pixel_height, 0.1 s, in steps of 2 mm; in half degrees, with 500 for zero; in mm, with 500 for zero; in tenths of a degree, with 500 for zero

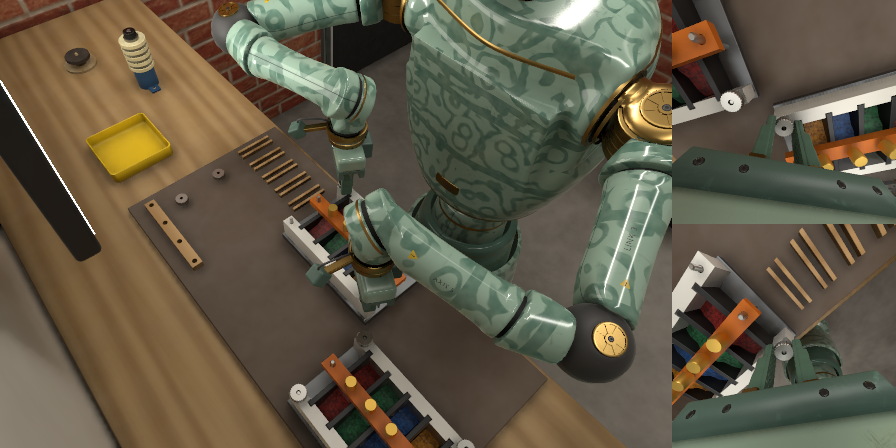R 22 712 593, 0 100 0, -17 0 99, 24. L 56 712 350, 0 100 0, -18 0 98, 23. Base. Camera 1597, 1 82 57, 100 -1 0

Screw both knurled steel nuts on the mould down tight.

R344181442500557500494 L366295442501557501494 B500500500
